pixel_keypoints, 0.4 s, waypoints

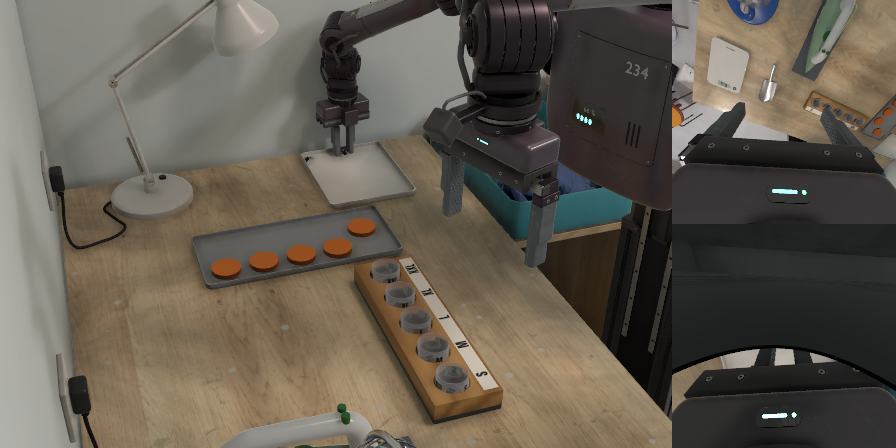R 16 -170 2056, 2 85 53, 90 -24 36, 22. L 161 3 935, 1 85 53, -59 -42 69, 110. Base. Camera 1774, -1 -84 -53

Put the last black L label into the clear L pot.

R505314500502388502510385498 L664346500
